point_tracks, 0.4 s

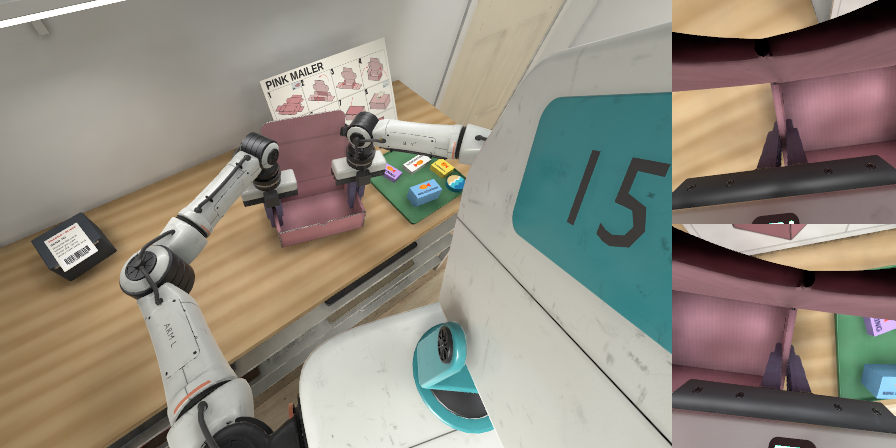R 52 -64 897, -3 54 84, 95 -24 19, 9. L -162 -8 854, -3 55 84, 95 -24 19, 9. Base. Camera 744, 3 -54 -84
0: (356.7, 172.4, 0.797)
1: (348.3, 202.0, 0.895)
2: (357.7, 199.7, 0.900)
10: (269.1, 192.4, 0.754)
11: (280.8, 218.7, 0.857)
12: (270.4, 221.2, 0.851)
base: (0.000, 0.000, 0.000)

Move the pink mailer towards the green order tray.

0: (356.7, 172.7, 0.797)
1: (341.5, 203.9, 0.891)
2: (364.4, 198.3, 0.904)
10: (269.6, 192.7, 0.755)
11: (288.3, 217.2, 0.862)
12: (263.0, 223.4, 0.848)
